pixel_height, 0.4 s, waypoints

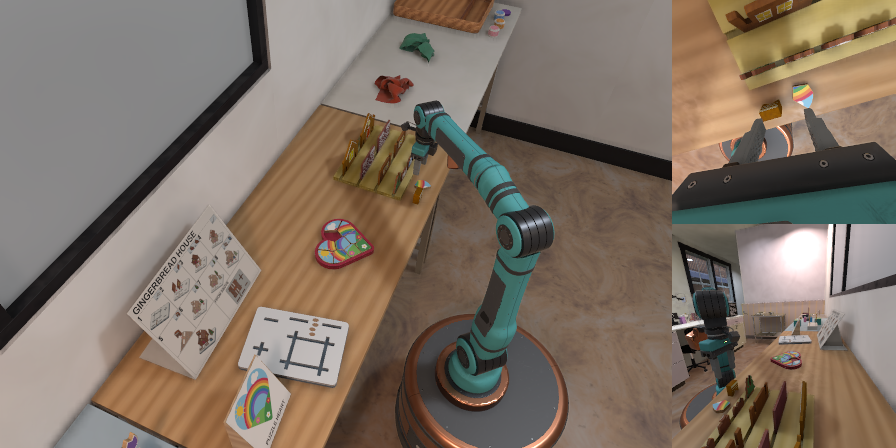R 313 1321 1454, -1 100 0, 49 1 87, 55. Base. Camera 1453, 1 75 66, 100 -1 0

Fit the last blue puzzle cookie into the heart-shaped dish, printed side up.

R422177047501523499500 B500500500
